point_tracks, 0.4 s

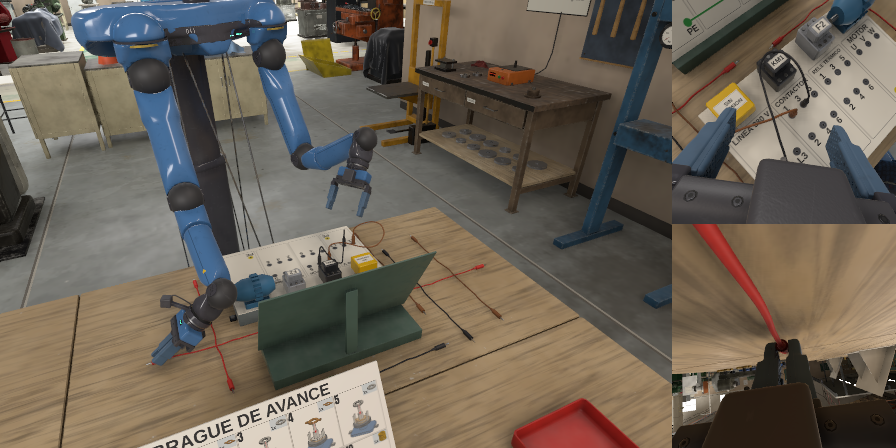R -436 328 1059, -71 71 6, 39 46 -79, 11. L 26 -46 1302, -28 96 -5, -88 -24 42, 94. Base. Camera 846, -2 -86 -51
0: (191.7, 322.0, 1.052)
1: (158.0, 351.3, 1.071)
2: (158.8, 360.1, 1.047)
10: (354.7, 170.3, 1.308)
11: (327.4, 203.9, 1.326)
12: (360.6, 212.2, 1.278)
base: (0.000, 0.000, 0.000)

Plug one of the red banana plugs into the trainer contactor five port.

0: (170.2, 315.6, 0.993)
1: (148.1, 345.6, 1.042)
2: (145.5, 351.6, 1.024)
10: (354.7, 170.2, 1.309)
11: (327.4, 203.8, 1.326)
12: (360.6, 212.0, 1.279)
